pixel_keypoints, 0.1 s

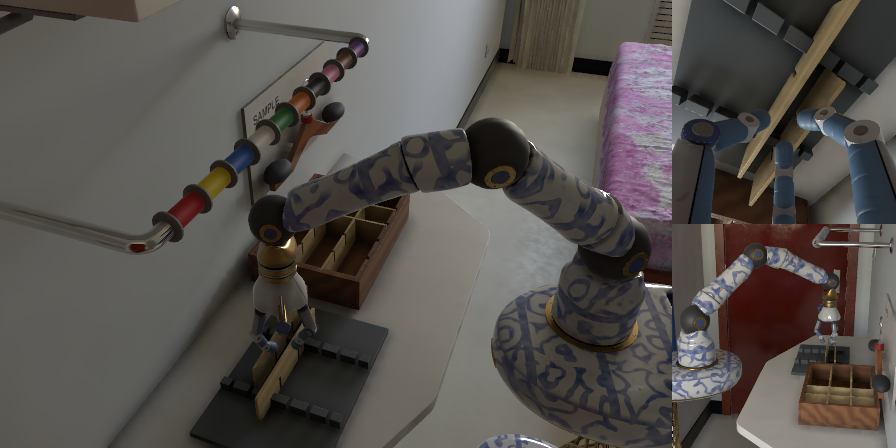R -90 196 1059, 1 81 59, -93 -21 31, 29, tips 0 -23 146, 20 11 146, -19 11 147. Base. Camera 873, -1 -81 -58

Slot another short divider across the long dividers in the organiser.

R444598506459680506437670504t500504500i496498500m504497500 B500500500
